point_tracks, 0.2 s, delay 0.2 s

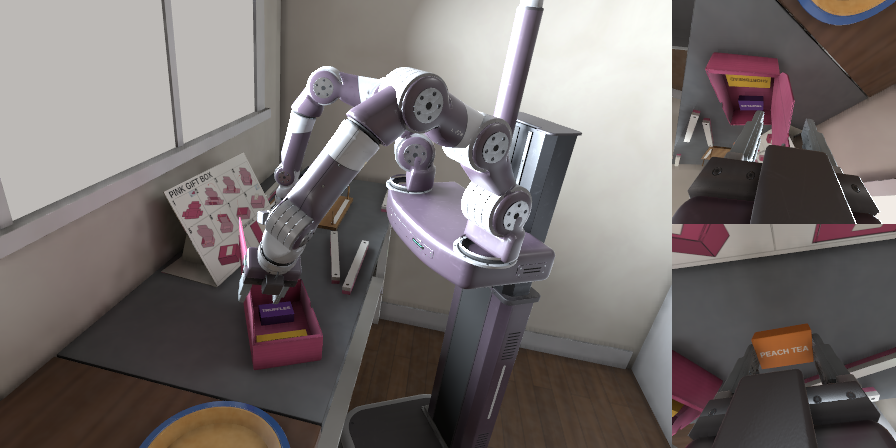R -156 55 1359, -7 90 43, 26 -40 88, 73. L -148 137 849, -35 61 71, -93 -12 -35, 56. Base. Camera 1529, 7 -90 -44
0: (285.7, 205.2, 1.307)
1: (279.5, 247.3, 1.318)
2: (290.3, 234.1, 1.400)
10: (274.1, 259.3, 0.763)
11: (239.1, 292.0, 0.836)
12: (277.8, 294.3, 0.863)
base: (0.000, 0.000, 0.000)

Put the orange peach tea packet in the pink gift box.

0: (284.5, 202.8, 1.209)
1: (275.2, 247.3, 1.225)
2: (292.4, 234.7, 1.299)
10: (274.0, 259.7, 0.763)
11: (238.9, 292.3, 0.835)
12: (277.6, 294.5, 0.862)
